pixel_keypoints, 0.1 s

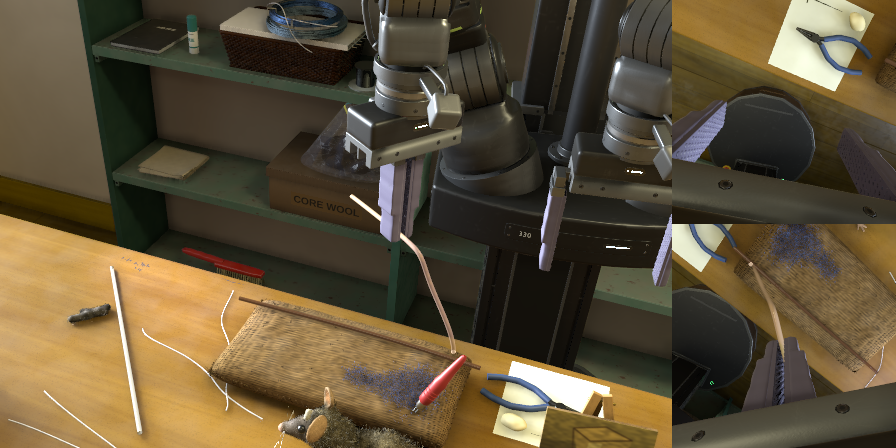R 66 2 812, -3 83 56, -85 27 -45, 5. L 292 44 820, -2 83 56, -98 -13 16, 110. Camera 1526, 3 -83 -56

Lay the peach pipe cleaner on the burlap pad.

R545374490546518489530527491 L790415500704546500826570500
